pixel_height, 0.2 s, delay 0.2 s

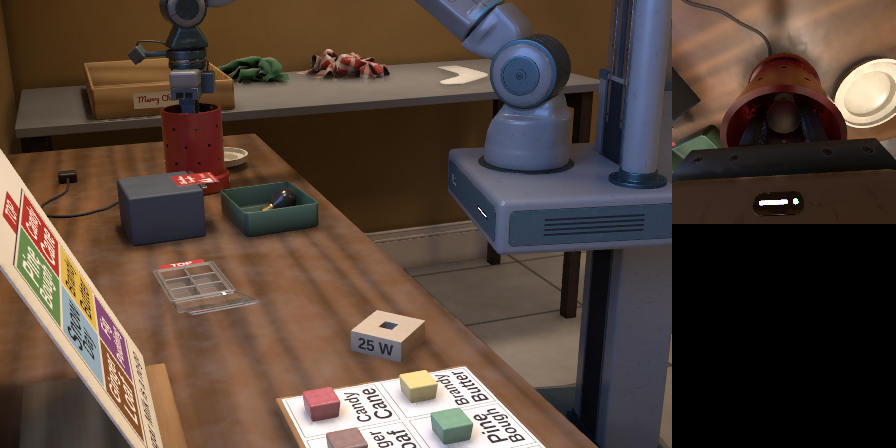R -260 325 1474, 0 100 -1, -1 1 100, 38. Camera 421, -1 32 95, 100 2 0

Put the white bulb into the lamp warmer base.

R192137092501571499497
